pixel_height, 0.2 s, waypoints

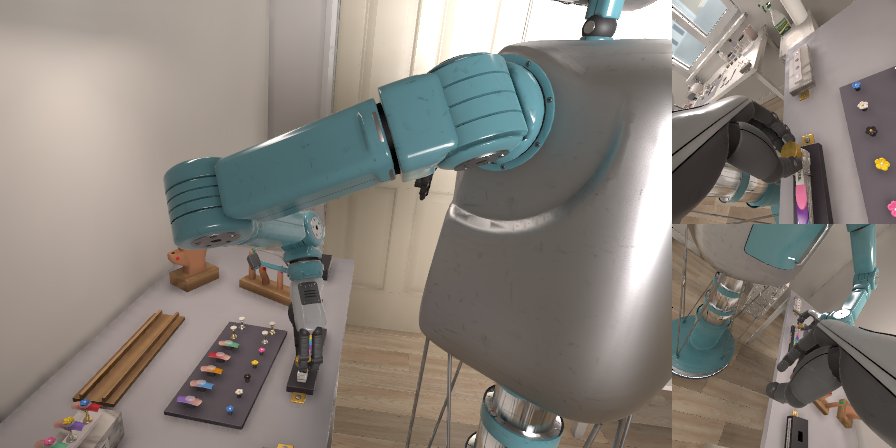R 239 268 992, 0 100 0, -37 0 -93, 10, tips 15 29 124, 15 65 125, 6 43 74. L -22 474 599, 0 100 0, -35 0 94, 18, tips 16 -30 124, 23 -64 125, 6 -62 125. Base. Camera 532, 3 35 94, 100 -7 0

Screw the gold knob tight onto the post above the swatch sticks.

R423192265t499500500i500501500m500500499 L303356059500520500485t501473490i498514495m499513494 B500500500
